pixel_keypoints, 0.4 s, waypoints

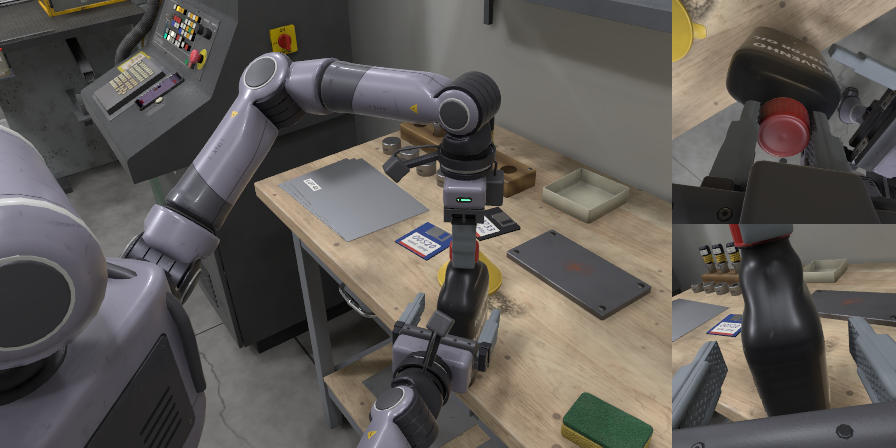R 165 123 829, 43 -46 77, 90 17 -40, 94. L 173 33 811, 10 83 55, -21 56 -80, 38. Camera 712, -10 -83 -55

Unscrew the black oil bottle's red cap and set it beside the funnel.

R592712505594620494644637515 L628419500625551505627519495
